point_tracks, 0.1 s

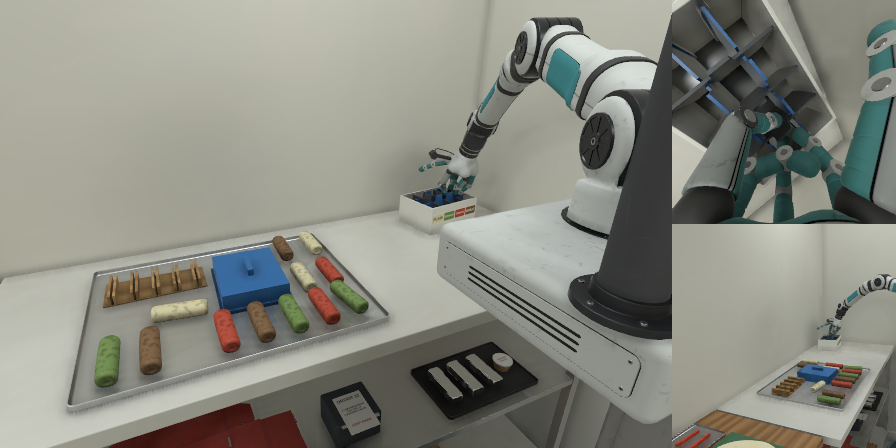R 371 -108 1328, -19 71 68, 86 -22 47, 20, tips 0 -18 146, 111 -36 130, 11 15 146, -11 14 146, 20 6 93. Base. Camera 1375, 0 -92 -39
0: (463.1, 160.0, 1.247)
1: (443.9, 191.1, 1.319)
2: (452.7, 188.8, 1.337)
3: (0.000, -0.018, 0.146)
4: (0.111, -0.036, 0.130)
5: (0.011, 0.015, 0.146)
6: (-0.011, 0.014, 0.146)
7: (0.020, 0.006, 0.093)
base: (0.000, 0.000, 0.000)

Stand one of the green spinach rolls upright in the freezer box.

0: (463.2, 159.3, 1.246)
1: (443.9, 190.4, 1.318)
2: (452.9, 188.1, 1.337)
3: (0.000, -0.017, 0.146)
4: (0.111, -0.037, 0.129)
